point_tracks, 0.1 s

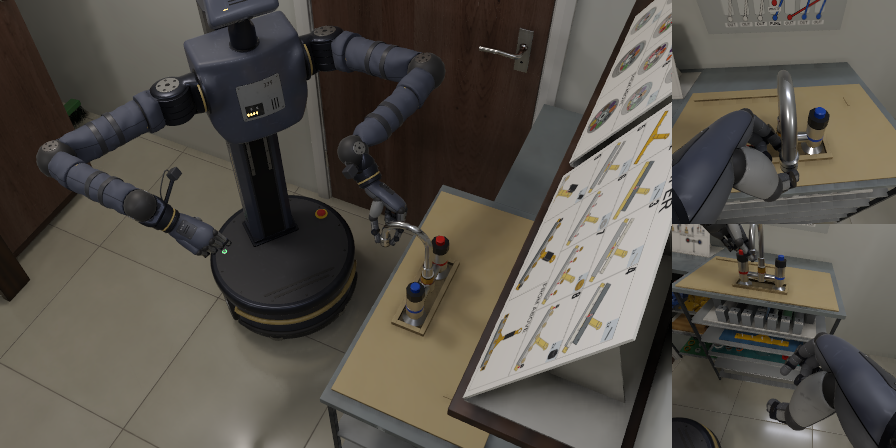R -285 35 1822, 36 23 90, 79 44 -43, 20, tips 15 22 124, 15 72 125, 6 43 74, -10 41 66, -21 39 59. L 118 35 1756, -10 95 29, -96 -16 21, 9, tips 15 -29 124, 15 -64 125, 6 -44 68, -10 -40 60, -21 -40 55. Base. Camera 1556, -7 -63 -77
0: (192.6, 226.2, 1.713)
1: (212.8, 233.4, 1.830)
2: (224.7, 240.7, 1.813)
3: (0.015, 0.022, 0.124)
4: (0.015, 0.072, 0.125)
5: (0.006, 0.043, 0.074)
6: (-0.010, 0.041, 0.066)
7: (-0.021, 0.039, 0.059)
10: (391.0, 189.1, 1.721)
11: (378.9, 236.9, 1.759)
12: (391.1, 239.0, 1.753)
13: (0.015, -0.029, 0.124)
14: (0.015, -0.064, 0.125)
15: (0.006, -0.044, 0.068)
16: (-0.010, -0.040, 0.060)
17: (-0.021, -0.040, 0.055)
base: (0.000, 0.000, 0.000)

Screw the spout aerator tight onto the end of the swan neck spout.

0: (192.5, 226.4, 1.713)
1: (212.8, 233.6, 1.830)
2: (224.7, 240.9, 1.813)
4: (0.015, 0.071, 0.125)
5: (0.006, 0.044, 0.074)
7: (-0.022, 0.040, 0.060)
10: (376.9, 189.2, 1.724)
11: (380.2, 238.7, 1.756)
12: (388.4, 237.1, 1.757)
13: (0.016, -0.043, 0.120)
14: (0.017, -0.051, 0.122)
15: (0.006, -0.044, 0.065)
16: (-0.010, -0.041, 0.057)
17: (-0.021, -0.041, 0.053)
